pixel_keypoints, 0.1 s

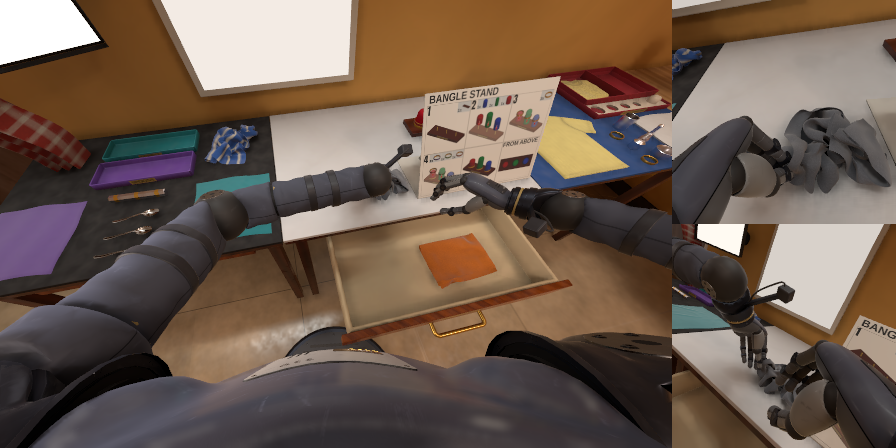R 264 -52 563, -53 29 80, -49 -87 0, 25, tips 15 26 124, 21 67 126, 4 67 125, -13 67 121, -27 69 109. L 112 -108 697, 39 33 86, 55 66 -51, 0, tips 14 -46 124, 21 -52 126, 5 -45 125, -13 -47 122, -28 -49 109. Base. Head -3 58. Camera 1366, 0 -53 -85

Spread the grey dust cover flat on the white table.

R661424456611468464604449464t500500500i500500499m500501500r500500500l500500500 L524406465t507461475i497525487m501511493r500500500l500500500 B500500500
